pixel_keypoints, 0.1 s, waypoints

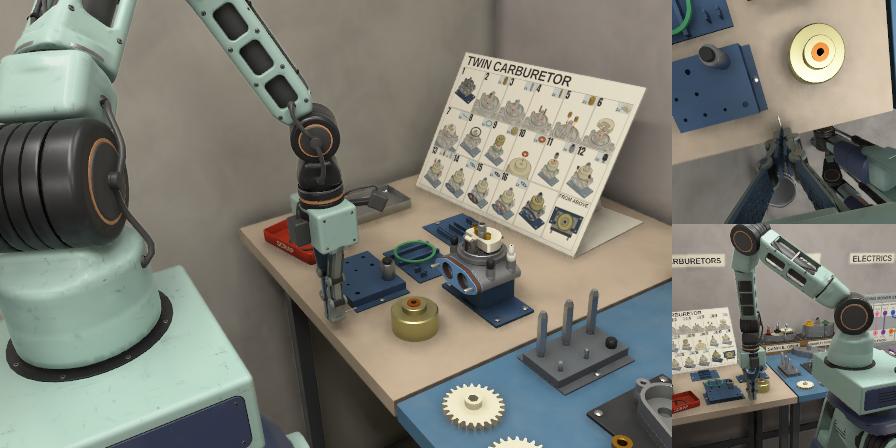R -2 127 1011, 10 89 45, 46 36 -81, 1. Base. Camera 610, -9 -88 -46

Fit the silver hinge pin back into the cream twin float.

R489485486496590481503596486 B500500500
